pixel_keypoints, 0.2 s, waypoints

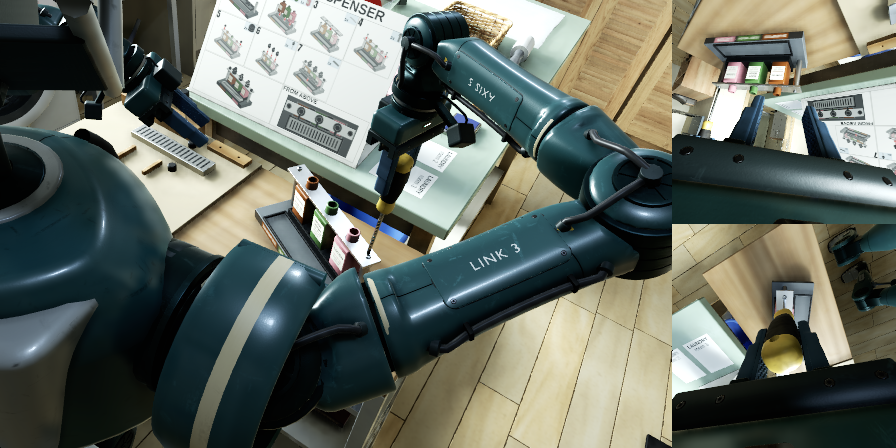R 80 -62 755, -16 71 68, -69 41 -59, 33. L -219 -153 856, 58 51 63, -13 -71 70, 45. Base. Camera 1536, 16 -71 -69

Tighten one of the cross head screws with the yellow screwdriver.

R579320496559425484552434509 L303280499364339500364374501 B500500500
